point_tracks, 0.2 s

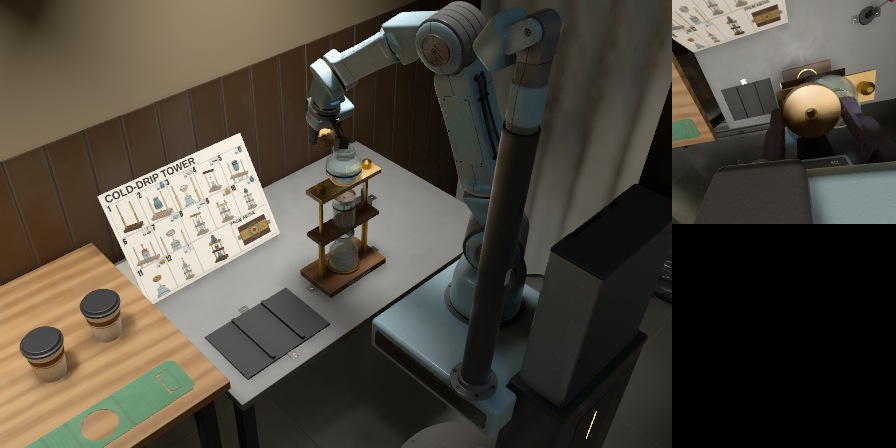R -46 -192 1599, -22 57 79, 76 -42 51, 54. Base. Camera 1285, 0 -78 -63
0: (325.3, 99.3, 1.504)
1: (301.4, 143.3, 1.580)
2: (326.9, 131.5, 1.617)
base: (0.000, 0.000, 0.000)

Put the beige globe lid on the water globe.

0: (343.1, 101.1, 1.516)
1: (320.3, 144.2, 1.594)
2: (341.9, 133.9, 1.627)
